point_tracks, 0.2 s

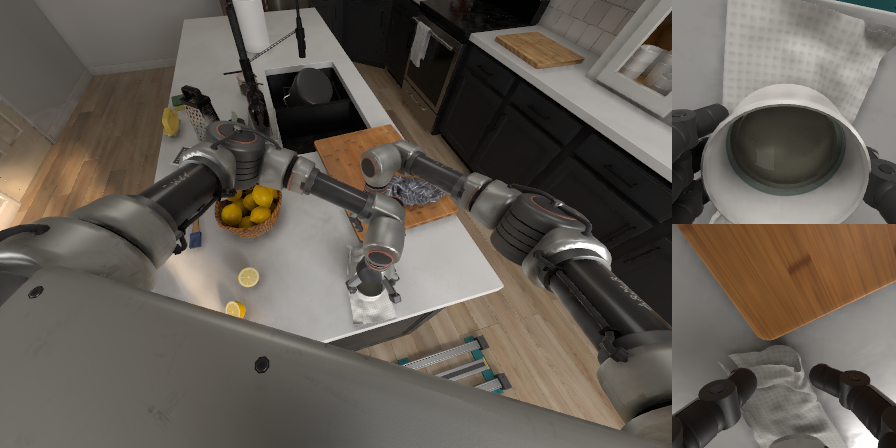R 102 13 761, -1 69 72, 100 7 -5, 33, tips 0 -27 144, 23 101 131, 0 24 146, -23 99 132. L 94 164 682, 0 55 83, -93 30 -20, 82, tips 0 52 145, 23 -42 146, 0 -48 146, -23 -43 146. Base. Head 15 56. Camera 723, 0 -56 -83
0: (372.8, 197.7, 0.674)
1: (359.5, 226.7, 0.762)
2: (376.6, 227.9, 0.760)
3: (0.000, -0.027, 0.144)
4: (0.023, 0.101, 0.131)
5: (0.000, 0.024, 0.146)
6: (-0.023, 0.099, 0.132)
10: (374.9, 264.4, 0.582)
11: (352.1, 288.7, 0.671)
12: (385.2, 275.9, 0.692)
13: (0.000, 0.052, 0.145)
14: (0.023, -0.042, 0.146)
15: (0.000, -0.048, 0.146)
16: (-0.023, -0.043, 0.146)
base: (0.000, 0.000, 0.000)
head: (0.260, 0.979)

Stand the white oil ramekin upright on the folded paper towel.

0: (372.6, 197.7, 0.674)
1: (359.2, 226.7, 0.762)
2: (376.8, 227.9, 0.760)
3: (0.000, -0.026, 0.144)
4: (0.023, 0.103, 0.128)
5: (0.000, 0.025, 0.147)
6: (-0.023, 0.103, 0.129)
10: (374.9, 264.3, 0.581)
11: (354.5, 287.8, 0.672)
12: (382.9, 276.7, 0.690)
13: (0.000, 0.034, 0.144)
14: (0.023, -0.033, 0.146)
15: (0.000, -0.033, 0.145)
16: (-0.023, -0.031, 0.146)
